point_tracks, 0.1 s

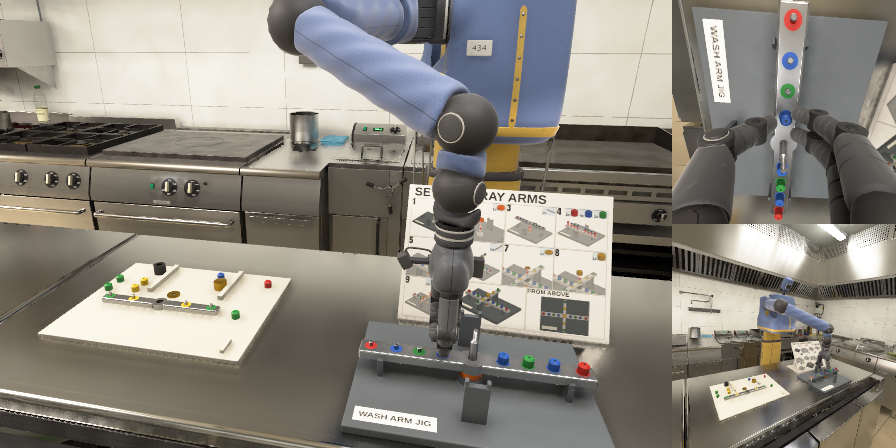R 184 193 803, 0 93 36, 21 -35 91, 17, tips 0 -20 177, 15 19 178, -15 19 178. Base. Camera 565, 0 -93 -36
0: (449.2, 273.4, 0.760)
1: (443.1, 342.9, 0.786)
2: (443.1, 330.5, 0.820)
3: (0.000, -0.020, 0.177)
4: (0.015, 0.019, 0.178)
5: (-0.015, 0.019, 0.178)
base: (0.000, 0.000, 0.000)

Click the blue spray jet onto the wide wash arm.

0: (449.6, 265.1, 0.764)
1: (443.4, 335.7, 0.787)
2: (443.5, 321.4, 0.828)
3: (0.000, -0.024, 0.177)
4: (0.015, 0.022, 0.178)
5: (-0.015, 0.023, 0.178)
